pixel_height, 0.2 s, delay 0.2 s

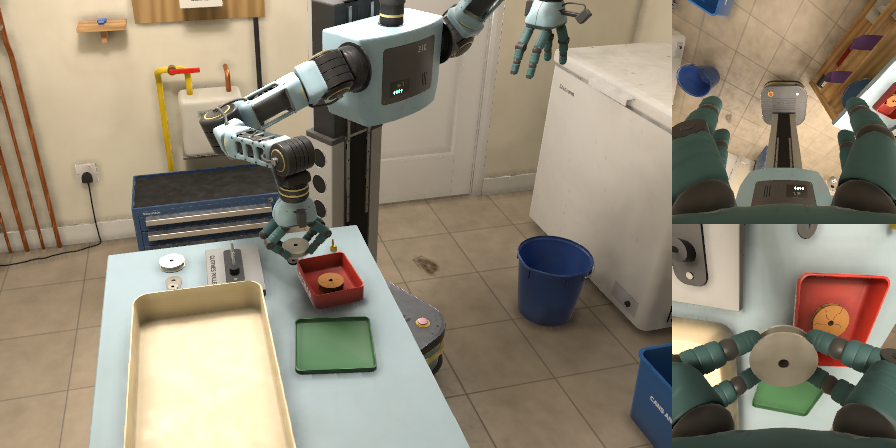R -82 758 1144, 0 100 0, 93 0 37, 34, tips 19 -25 112, 19 25 112, -19 25 112, -19 -26 112. L 434 437 1392, 0 100 0, -72 0 -70, 112, tips 19 66 131, 19 -66 131, -19 -66 131, -19 66 131. Base. Camera 859, 0 52 86, 100 0 0

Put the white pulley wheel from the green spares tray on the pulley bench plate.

R296252102500500500485t500507497i500489495m500487494r500512495 L539063422 B441493405
